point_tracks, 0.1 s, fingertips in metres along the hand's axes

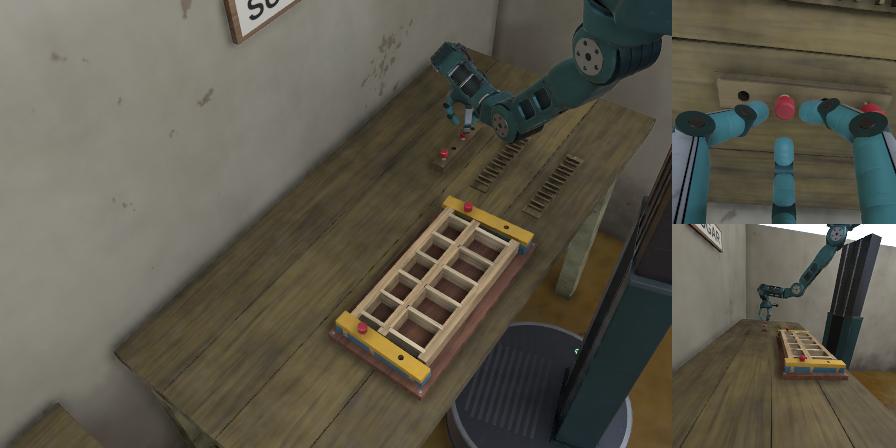R 343 -269 1727, 7 64 77, -89 38 -23, 32, tips 0 -25 153, 21 12 153, -21 12 153. Base. Camera 1260, -7 -64 -77
0: (467.8, 85.9, 1.635)
1: (472.2, 118.5, 1.734)
2: (455.5, 125.3, 1.721)
3 thumb: (0.000, -0.025, 0.153)
4 index: (0.021, 0.012, 0.153)
5 middle: (-0.021, 0.012, 0.153)
base: (0.000, 0.000, 0.000)

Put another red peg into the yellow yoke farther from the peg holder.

0: (467.6, 87.2, 1.638)
1: (471.6, 119.8, 1.736)
2: (455.9, 126.2, 1.725)
3 thumb: (0.000, -0.023, 0.152)
4 index: (0.019, 0.011, 0.152)
5 middle: (-0.019, 0.011, 0.152)
